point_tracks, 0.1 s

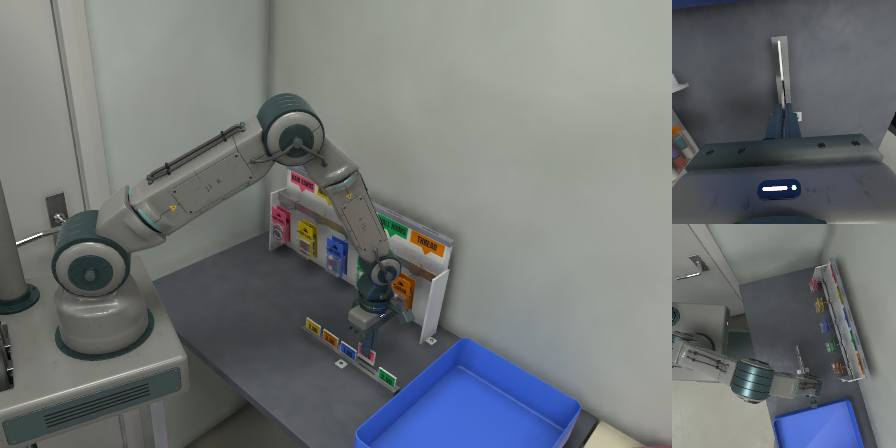R 69 273 1221, -8 86 50, -67 32 -67, 3. Base. Camera 906, 8 -86 -50
0: (372.8, 303.8, 1.162)
1: (369.7, 344.6, 1.229)
2: (363.2, 349.4, 1.214)
base: (0.000, 0.000, 0.000)

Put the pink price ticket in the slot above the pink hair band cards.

0: (366.7, 281.8, 1.168)
1: (364.5, 323.4, 1.236)
2: (358.5, 327.6, 1.222)
